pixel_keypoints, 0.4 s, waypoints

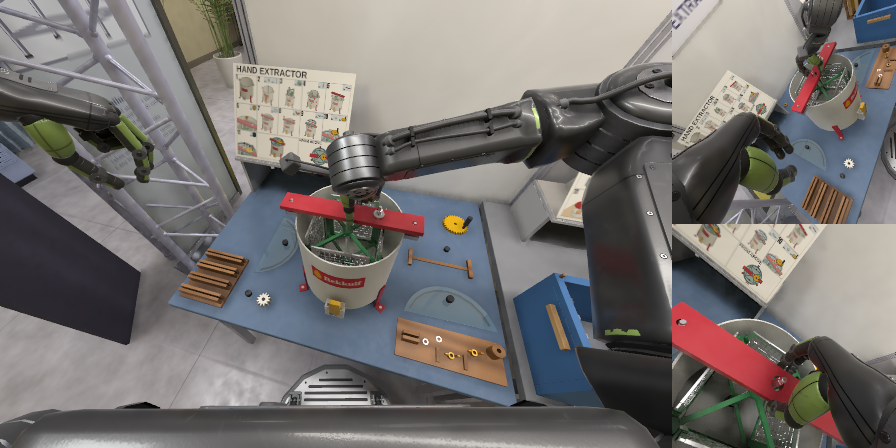R 39 -30 504, 1 64 77, 26 -74 61, 41, tips 16 17 124, 24 73 126, 7 73 125, -10 43 56, -22 41 51. L -299 -68 320, 0 64 77, -77 49 -42, 15, tips 15 -32 124, 23 -62 125, 6 -62 125, -10 -40 66, -22 -39 60. Base. Camera 1397, 0 -64 -77

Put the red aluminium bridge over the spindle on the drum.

R519413505514489513519469495t505546482i497475493m499477491r500500499l501499501 L209286500276436497307419503t500500500i500500500m500499500r500500500l500500499 B500500500
